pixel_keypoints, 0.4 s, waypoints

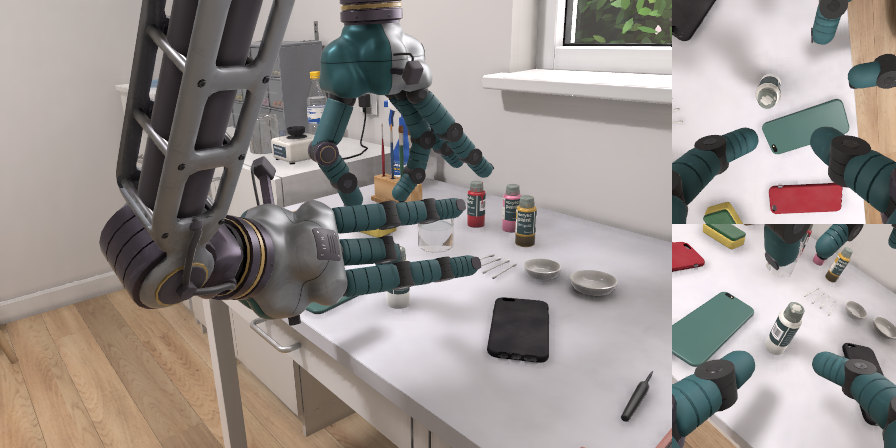R 24 60 806, 51 10 85, 84 -28 -47, 56, tips 0 -43 232, 37 159 211, 0 41 235, -37 160 210. L 62 -54 876, 6 94 33, -92 18 -34, 50, tips 0 41 232, 37 -162 209, 0 -38 235, -37 -162 209. Camera 440, -6 -94 -34

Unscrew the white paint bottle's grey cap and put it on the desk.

R473600532497579531545583525t500500501i500506494m500500500r500504496 L547340498526464506574455491t500499501i500496496m500500500r500496496
